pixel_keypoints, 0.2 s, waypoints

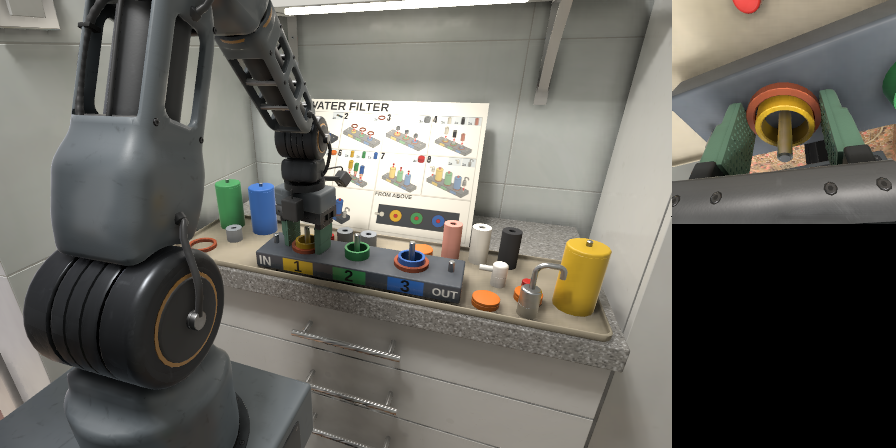R -52 30 706, 1 91 41, 86 20 -48, 56. Camera 364, -2 -91 -40

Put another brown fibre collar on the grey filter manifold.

R468430501451515506492532495
